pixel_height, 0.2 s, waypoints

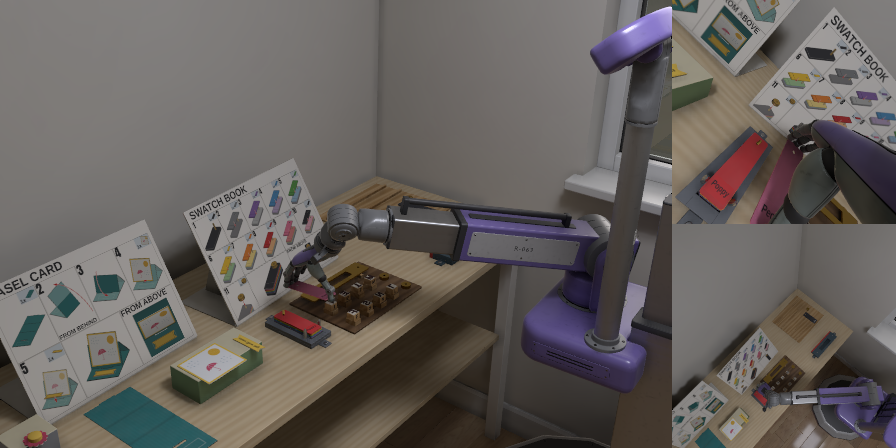R -68 1042 1736, 9 100 0, -80 7 59, 93, tips 16 -20 117, 21 111 115, 5 111 122, -12 110 117, -28 100 99. Base. Camera 1135, 0 45 90, 100 0 0

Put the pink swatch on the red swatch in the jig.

R296301084503496505500t498503500i500495502m499493502r499498501l500500500 B500499500
